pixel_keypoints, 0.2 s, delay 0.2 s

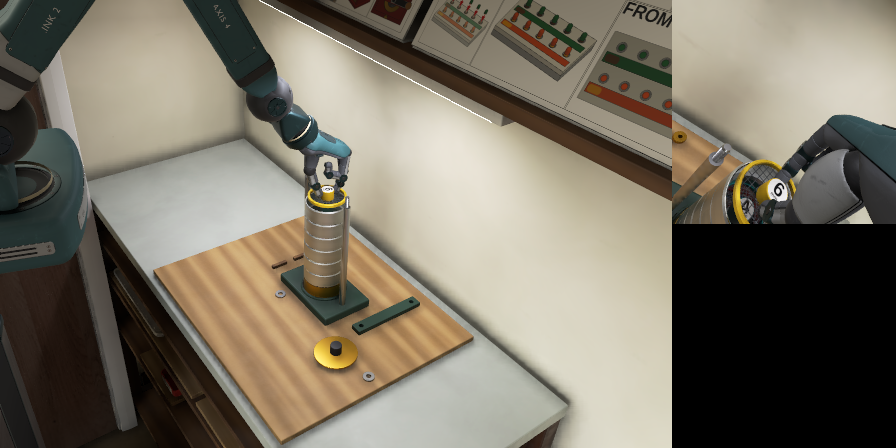R -16 -65 1246, -3 82 57, 91 -21 35, 9, tips 15 30 124, 15 64 125, 7 45 63. Base. Camera 928, 3 -82 -57

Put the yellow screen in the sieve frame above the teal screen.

R492377510485464511495460508t501516495i503485495m500500500 B500500500
